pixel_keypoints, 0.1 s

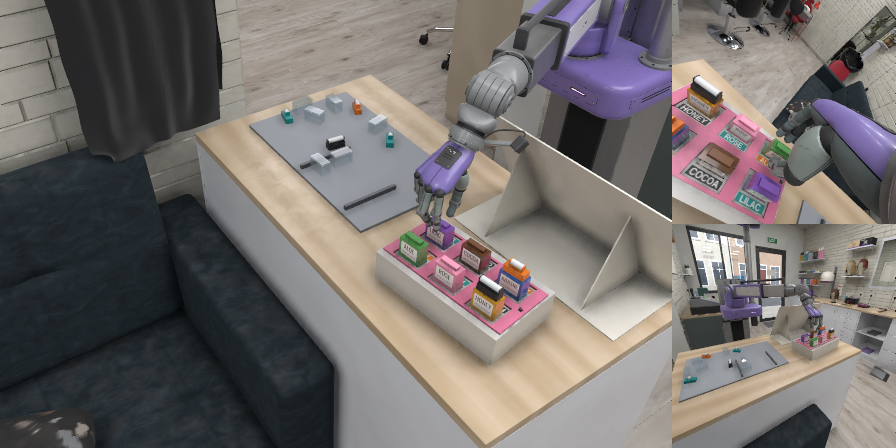R 190 -13 1265, 0 76 65, -74 44 -51, 32, tips 15 24 122, 24 71 123, 6 71 123, -9 31 78, -19 32 70. Base. Camera 1869, 1 -76 -65

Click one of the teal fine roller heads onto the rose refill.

R591387536593459533576473536t500500500i500501500m500501500r500500499l501500500 B500500500
